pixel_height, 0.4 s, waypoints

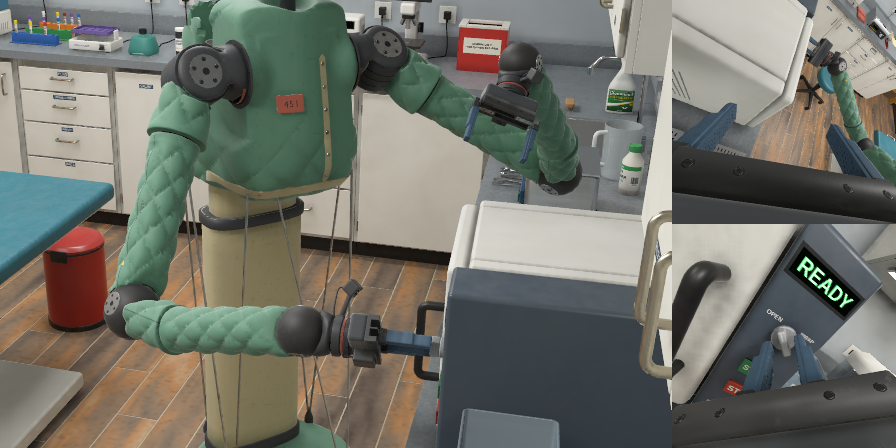R 166 779 1365, 98 -1 -20, -14 -76 -63, 26. L 334 572 1807, -29 64 -71, -94 -33 9, 110. Camera 1013, 1 38 92, 100 -3 0

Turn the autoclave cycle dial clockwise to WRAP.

R430345234500500500500 L495144442500500500500
